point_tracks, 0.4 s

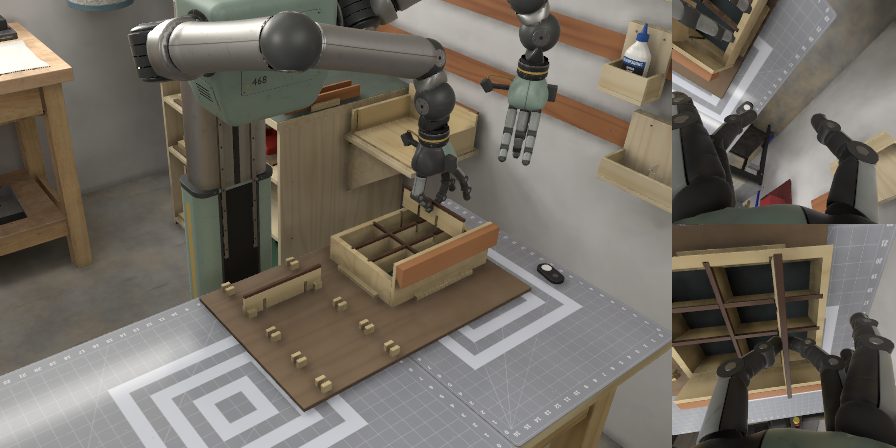R 198 -41 1494, 6 81 58, 79 -39 47, 0, tips 0 -9 144, 23 80 145, 0 8 145, -23 77 145. L 382 -171 1517, -3 84 54, 32 -51 80, 63, tips 0 42 145, 23 -100 131, 0 -39 147, -23 -103 129. Base. Camera 890, 4 -84 -54
0: (432.5, 151.8, 1.425)
1: (427.8, 204.6, 1.490)
2: (434.9, 200.9, 1.499)
3: (0.000, -0.009, 0.144)
4: (0.023, 0.080, 0.145)
5: (0.000, 0.008, 0.145)
6: (-0.023, 0.077, 0.145)
10: (528.4, 86.8, 1.452)
11: (520.6, 132.9, 1.550)
12: (516.0, 149.6, 1.484)
13: (0.000, 0.042, 0.145)
14: (0.023, -0.100, 0.131)
15: (0.000, -0.039, 0.147)
16: (-0.023, -0.103, 0.129)
base: (0.000, 0.000, 0.000)

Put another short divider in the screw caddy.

0: (432.1, 153.0, 1.427)
1: (427.4, 205.7, 1.492)
2: (434.5, 202.0, 1.501)
3: (0.000, 0.010, 0.133)
4: (0.023, 0.079, 0.145)
5: (0.000, -0.022, 0.126)
10: (528.4, 86.6, 1.453)
11: (520.6, 132.6, 1.551)
12: (516.0, 149.4, 1.484)
14: (0.023, -0.103, 0.128)
16: (-0.023, -0.103, 0.130)
